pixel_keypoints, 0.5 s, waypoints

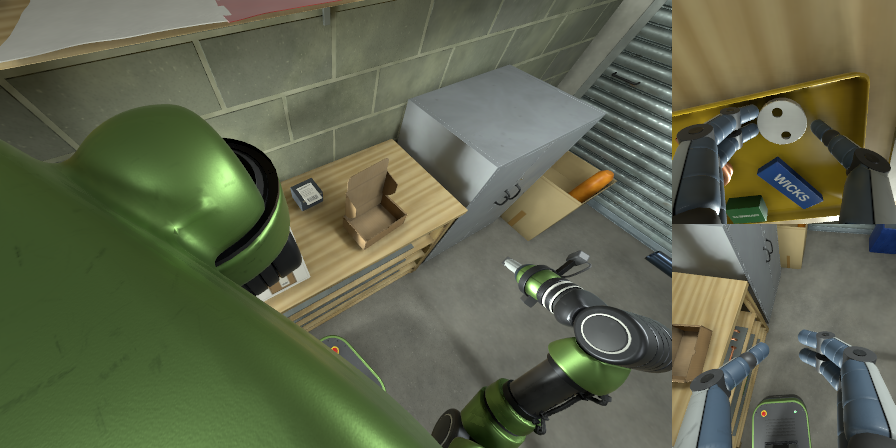R 440 119 541, 46 4 89, 70 60 -39, 32, tips 0 -25 145, 12 24 146, -12 24 147. L -458 62 1039, 0 52 85, 20 84 -51, 57, tips 0 39 145, 12 -36 146, -12 -36 147. Base. Head 46 57. Camera 930, 0 -54 -84

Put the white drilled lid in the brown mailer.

R705591501676562503701588498t500500500i500500500m500500500 L385498501396527508396512495t500478495i500518497m500518497 B500500500 E499500
